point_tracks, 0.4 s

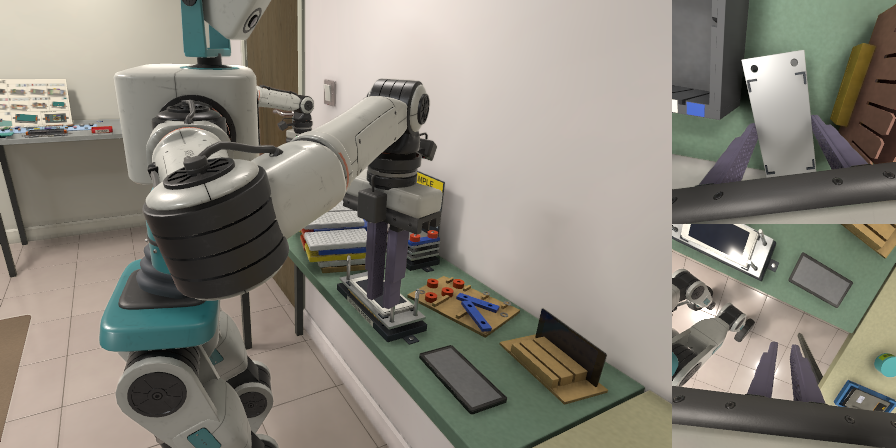R 67 99 631, -2 93 37, 67 29 -68, 20. L -120 -172 1630, -2 93 37, -73 -27 63, 81. Base. Camera 500, 2 -93 -37
0: (388.0, 213.4, 0.586)
1: (371.9, 287.2, 0.645)
2: (392.8, 298.3, 0.618)
10: (302.0, 143.5, 1.586)
11: (293.0, 173.3, 1.662)
12: (311.7, 179.0, 1.598)
base: (0.000, 0.000, 0.000)

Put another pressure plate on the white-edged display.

0: (388.0, 213.6, 0.586)
1: (371.9, 287.3, 0.644)
2: (392.7, 298.5, 0.617)
10: (302.3, 120.8, 1.546)
11: (293.9, 152.6, 1.621)
12: (311.5, 157.3, 1.560)
